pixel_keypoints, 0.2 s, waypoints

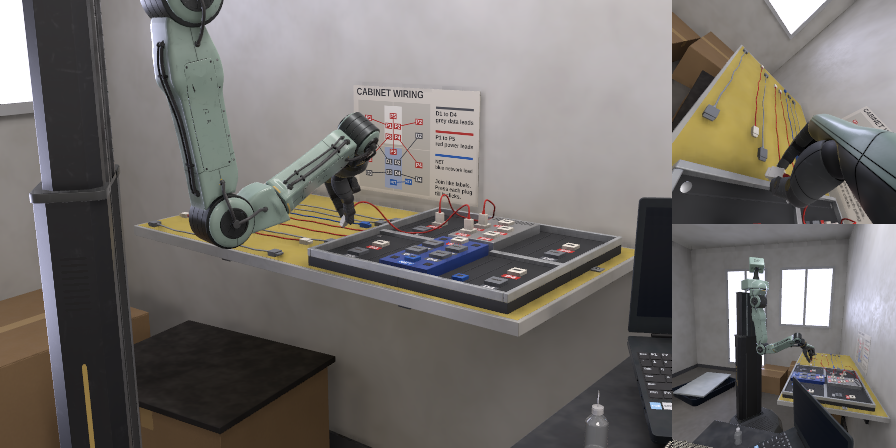R 23 -24 1882, 20 86 47, -42 -36 83, 5, tips 21 38 149, 21 71 150, 8 54 76, -14 51 67. Base. Camera 531, -2 -97 -24

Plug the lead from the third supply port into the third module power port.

R500416493518484497514480494t501508498i501492497m500500500r500500500 B500500500
